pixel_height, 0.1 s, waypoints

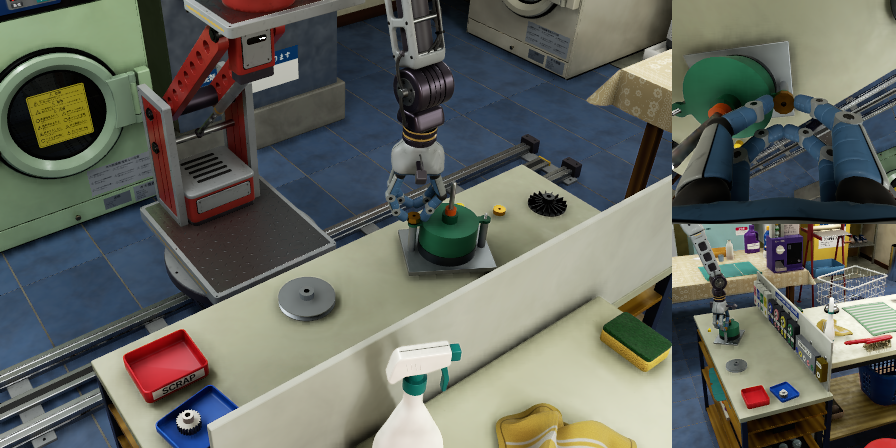R 147 814 1097, 0 100 0, -100 0 0, 20, tips 19 -17 147, 18 18 146, -18 5 142, -18 -7 142. Base. Camera 911, 0 61 79, 100 0 0

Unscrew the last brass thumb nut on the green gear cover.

R407208098500426500485t500516494i500480492m500491496r500508497 B500500500
